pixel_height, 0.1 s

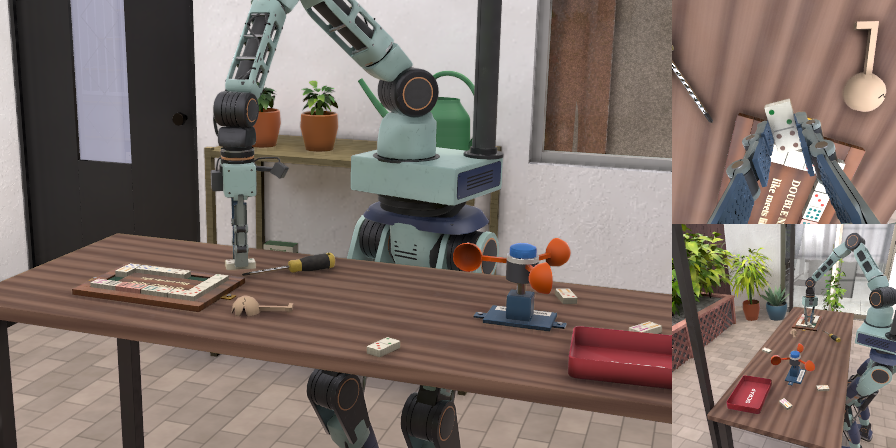R -184 509 1793, 1 100 1, 19 0 -98, 27. Base. Camera 590, 0 24 97, 100 0 0

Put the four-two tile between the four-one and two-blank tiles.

R219249079500531501473 B500500500
